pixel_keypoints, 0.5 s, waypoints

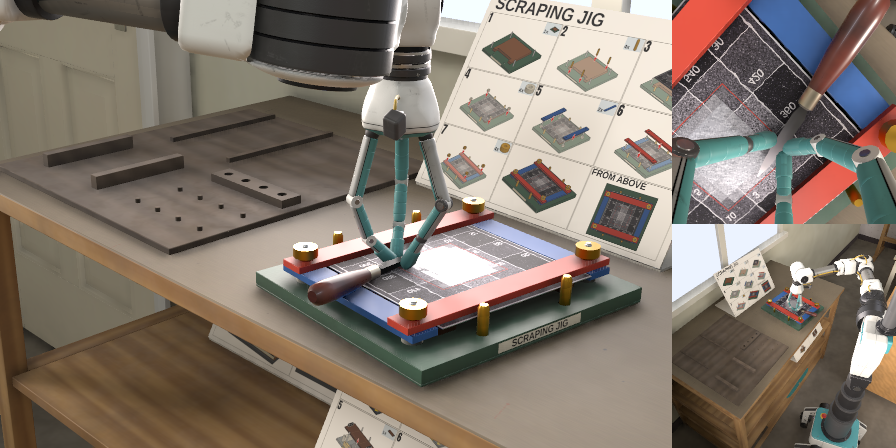R 66 35 1189, -1 94 33, -79 -22 57, 6, tips 0 -14 199, 2 4 199, -8 4 199. Base. Camera 508, 0 -93 -36

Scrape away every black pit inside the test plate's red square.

R598416465595580466586570468t500508498i496495498m505497498 B500500501
